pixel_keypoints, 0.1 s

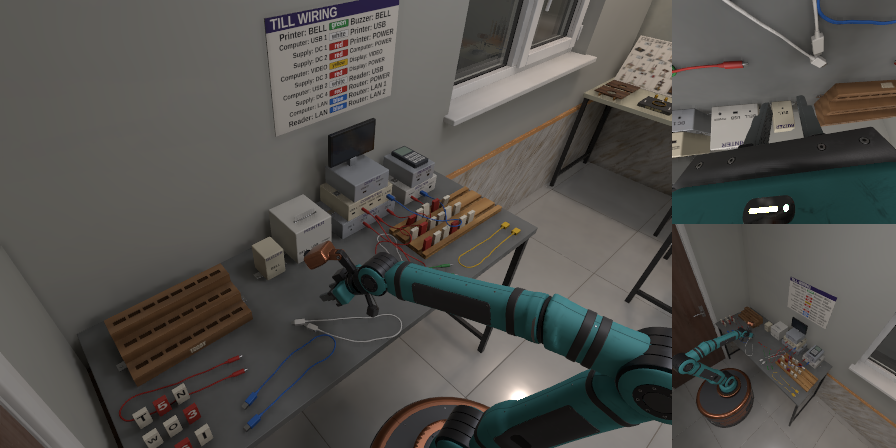R -19 189 1177, -55 32 77, -56 54 -63, 35. Camera 1807, 0 -77 -64

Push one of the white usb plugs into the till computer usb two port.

R508614481487618478477640475
